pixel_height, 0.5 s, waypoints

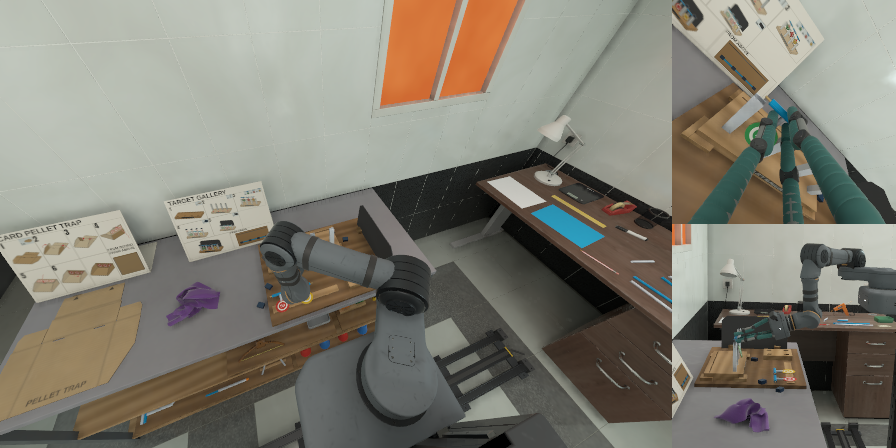R -226 758 601, -33 31 89, -11 -95 29, 18. Base. Camera 922, 0 73 68, 100 0 0

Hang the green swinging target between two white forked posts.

R283245141501500500482 B500500500
